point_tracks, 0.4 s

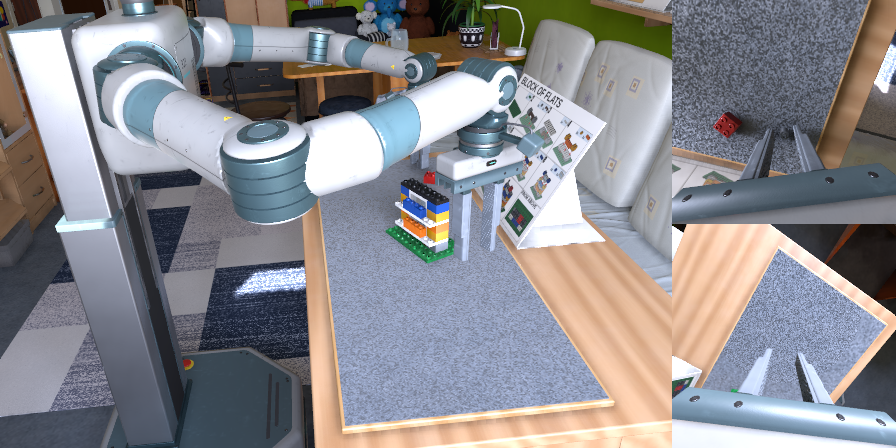R 222 36 905, 6 88 47, -88 27 -39, 43. L 234 -176 1587, 7 88 47, -47 -38 80, 36. Base. Camera 630, -6 -88 -47
0: (477.8, 176.6, 0.849)
1: (488.8, 240.0, 0.918)
2: (457.8, 251.3, 0.893)
10: (418.4, 118.8, 1.531)
11: (412.6, 157.3, 1.609)
12: (424.2, 163.2, 1.565)
base: (0.000, 0.000, 0.000)

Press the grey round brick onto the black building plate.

0: (477.7, 176.6, 0.849)
1: (488.7, 239.9, 0.918)
2: (457.7, 251.3, 0.893)
10: (418.2, 118.8, 1.531)
11: (416.1, 159.2, 1.594)
12: (420.2, 161.3, 1.578)
